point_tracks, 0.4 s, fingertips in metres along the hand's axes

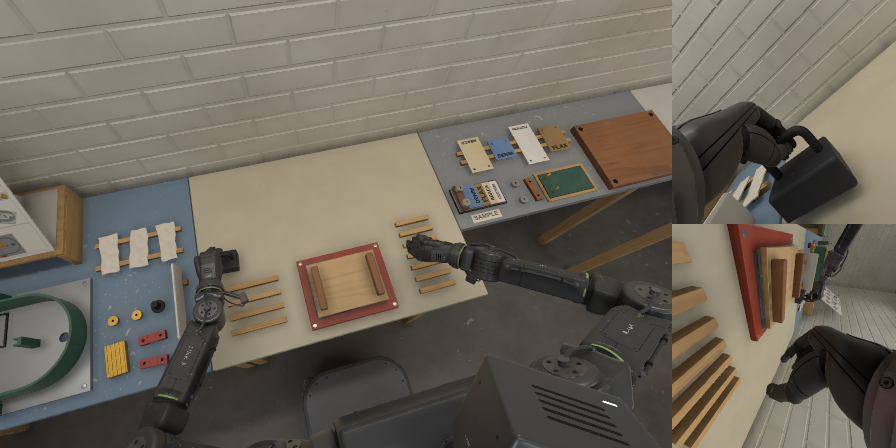R 224 46 980, -23 -46 86, -96 22 -15, 22, tips 12 16 104, 13 63 105, 6 37 62, -8 34 55, -18 32 50. L -325 83 980, -16 -20 97, 15 96 23, 0, tips 13 -39 102, 19 -41 104, 4 -32 99, -8 -36 47, -18 -35 43. Base. Camera 1830, 5 -41 -91
0: (437.3, 264.1, 0.878)
1: (423.4, 238.1, 0.984)
2: (409.3, 241.6, 0.977)
3 thumb: (0.012, 0.016, 0.104)
4 index: (0.013, 0.063, 0.105)
5 middle: (0.006, 0.037, 0.062)
6 ring: (-0.008, 0.034, 0.055)
7 little: (-0.018, 0.032, 0.050)
10: (209.4, 267.4, 0.864)
11: (218.2, 256.7, 0.983)
12: (216.6, 249.8, 0.978)
13 thumb: (0.013, -0.039, 0.102)
14 index: (0.019, -0.041, 0.104)
15 middle: (0.004, -0.032, 0.099)
16 ring: (-0.008, -0.036, 0.047)
17 little: (-0.018, -0.035, 0.043)
base: (0.000, 0.000, 0.000)

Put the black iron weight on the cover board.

0: (437.6, 264.4, 0.877)
1: (423.7, 238.3, 0.983)
2: (409.5, 241.8, 0.977)
3 thumb: (0.013, 0.016, 0.104)
10: (210.1, 276.0, 0.861)
11: (217.8, 260.6, 0.977)
12: (216.1, 253.9, 0.971)
13 thumb: (0.018, -0.069, 0.082)
14 index: (0.013, -0.019, 0.090)
15 middle: (0.003, -0.025, 0.094)
16 ring: (-0.009, -0.036, 0.047)
